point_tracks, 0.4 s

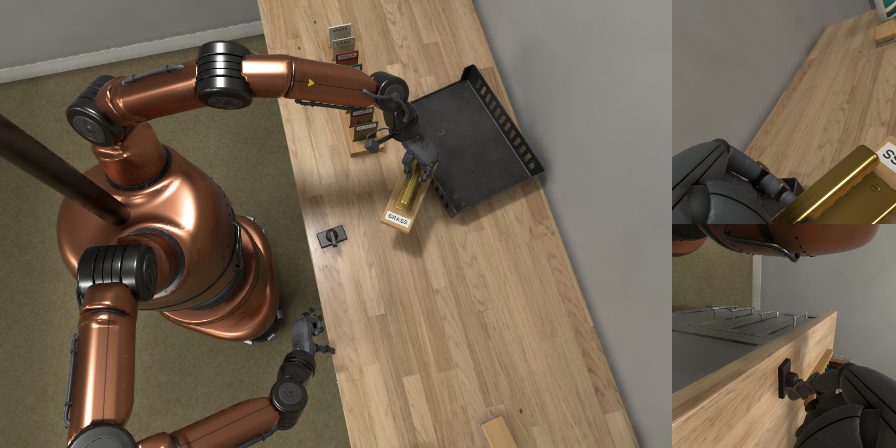R -30 231 1014, 60 -3 80, -41 -87 28, 61, tips 13 -11 103, 12 89 103, 5 37 62, -8 34 55. L 176 -104 1022, -6 54 84, -91 -37 17, 6, tips 13 -26 104, 13 -51 104, 6 -38 52, -9 -36 47. Camera 1120, -1 -29 -96
0: (283.6, 341.2, 0.918)
1: (328.9, 345.8, 1.003)
2: (313.9, 311.4, 1.026)
3: (0.013, -0.011, 0.103)
4: (0.012, 0.089, 0.103)
5: (0.005, 0.037, 0.062)
6: (-0.008, 0.034, 0.055)
10: (427.1, 138.4, 0.921)
11: (409.1, 174.0, 1.024)
12: (420.1, 178.1, 1.020)
13: (0.013, -0.026, 0.104)
14: (0.013, -0.051, 0.104)
15: (0.006, -0.038, 0.052)
16: (-0.009, -0.036, 0.047)

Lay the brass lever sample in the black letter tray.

0: (283.4, 341.2, 0.918)
1: (328.8, 346.0, 1.003)
2: (313.8, 311.3, 1.026)
4: (0.013, 0.090, 0.103)
5: (0.005, 0.036, 0.062)
6: (-0.008, 0.034, 0.054)
10: (435.1, 105.1, 0.943)
11: (422.1, 145.0, 1.045)
12: (431.0, 145.6, 1.043)
13: (0.016, -0.048, 0.095)
14: (0.017, -0.030, 0.094)
16: (-0.009, -0.036, 0.046)
